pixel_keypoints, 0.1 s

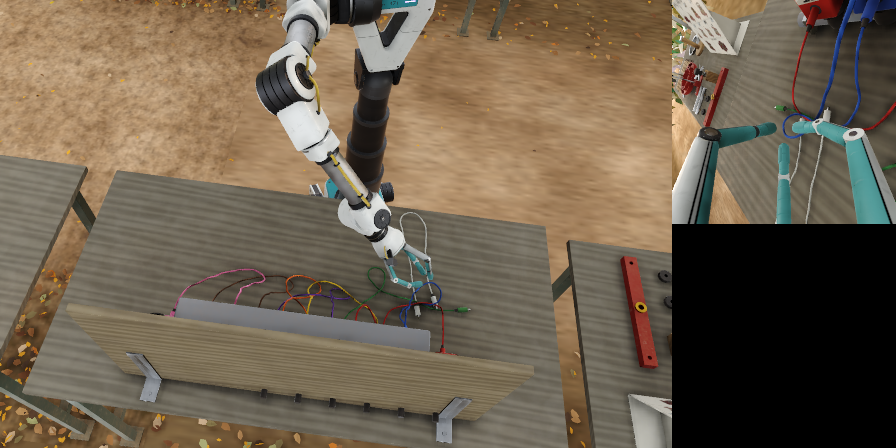R 236 143 1444, 63 59 51, -70 16 69, 25, tips 0 -18 200, 17 10 200, -16 9 200. Base. Camera 1426, 5 -53 -85

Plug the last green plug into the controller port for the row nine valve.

R578554496611579503594585504t500499500i500500500m500500500
